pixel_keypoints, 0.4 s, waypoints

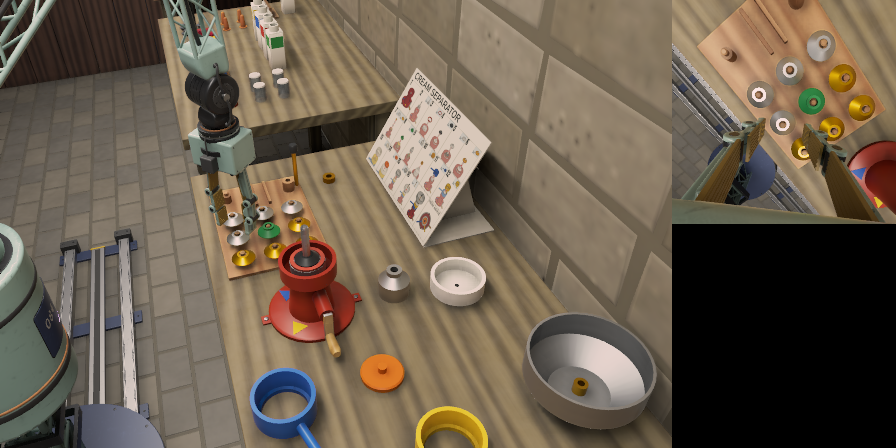R -243 -12 1472, 4 79 62, 88 27 -40, 72. Camera 974, -4 -78 -62

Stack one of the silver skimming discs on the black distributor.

R394450518386501517417517518
